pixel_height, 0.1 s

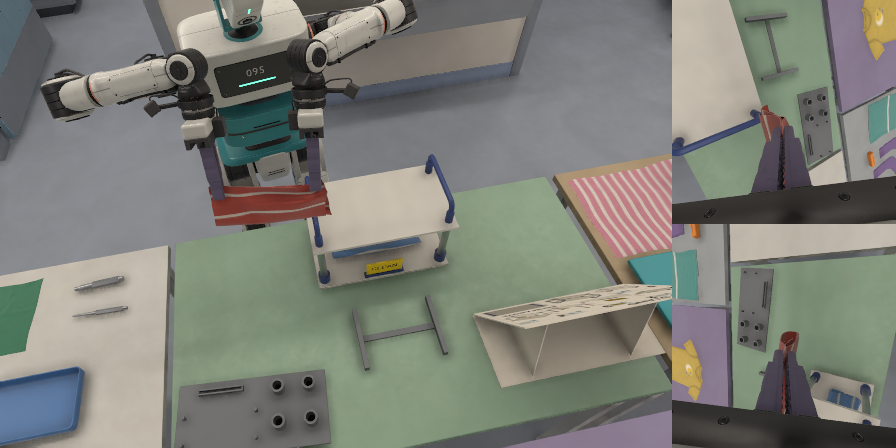R -290 746 624, 7 89 -45, -7 45 89, 5. L -83 746 640, -1 89 -46, 7 -46 -89, 3. Base. Camera 1142, -4 81 58, 100 5 0

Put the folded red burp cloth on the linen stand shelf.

R243188396498497499497 L340178395499497499498 B500500500
